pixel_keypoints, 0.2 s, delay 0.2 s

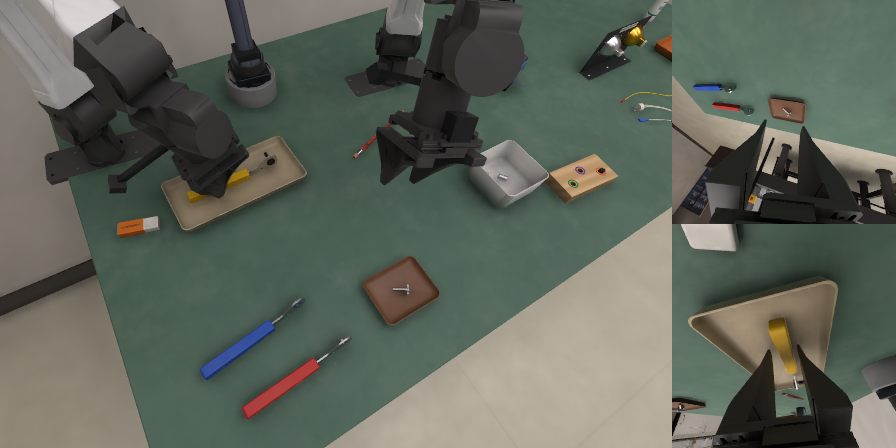R -209 -65 627, 29 26 92, -52 -77 38, 33. L 88 -67 508, -14 83 53, 92 -8 37, 44. Camera 1390, 6 -51 -86

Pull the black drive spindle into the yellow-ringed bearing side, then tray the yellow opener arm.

R323388479383455480369416485 L585293500
